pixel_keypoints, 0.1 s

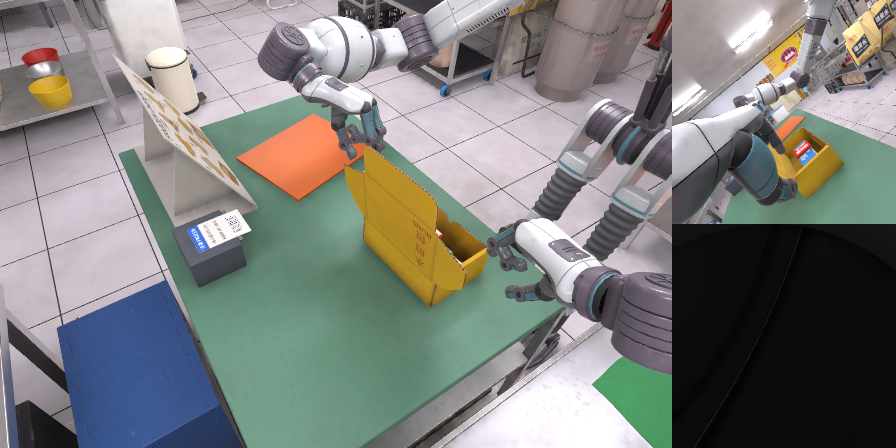R 57 -152 893, 27 84 47, 78 10 -62, 23, tips 22 27 153, 22 86 154, 8 54 92. L 267 72 678, -23 37 90, 32 90 -29, 29, tips 21 -24 153, 22 -92 154, 8 -54 93. Base. Camera 731, -1 -69 -72

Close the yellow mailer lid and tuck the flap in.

R504304501510391496530389492t500496501i499506501m500500501 L713533492666588495656547493t500499500i499500500m500500500 B500500500
